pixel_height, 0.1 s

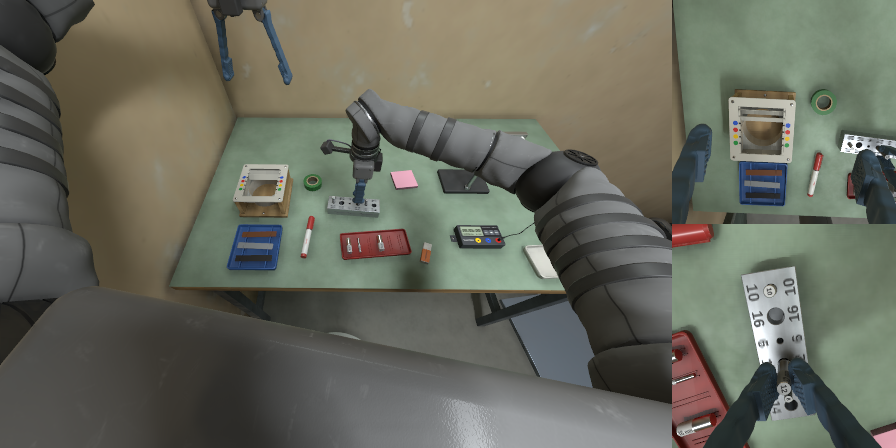R 67 523 435, 0 100 0, 9 0 100, 10. L -178 257 569, 0 100 0, 99 0 -12, 124. Camera 593, 0 84 54, 100 0 0

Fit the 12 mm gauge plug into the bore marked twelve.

R358195068500501500490 L257074336
